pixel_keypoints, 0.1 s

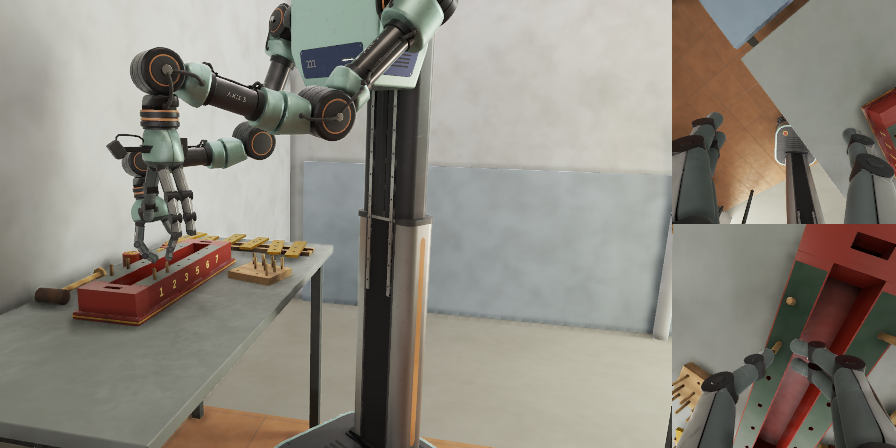R -442 78 1290, 16 97 16, -97 18 -15, 17, tips 0 -20 148, 12 15 146, -12 15 146. L -281 -7 846, -2 98 20, -64 -17 75, 126, tips 0 75 145, 12 -74 147, -12 -74 147. Base. Camera 1222, 2 -98 -20

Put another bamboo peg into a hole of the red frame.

R321463506336530505324534506t500502498i500500500m500500500 L327382501314481501349502501 B500500500
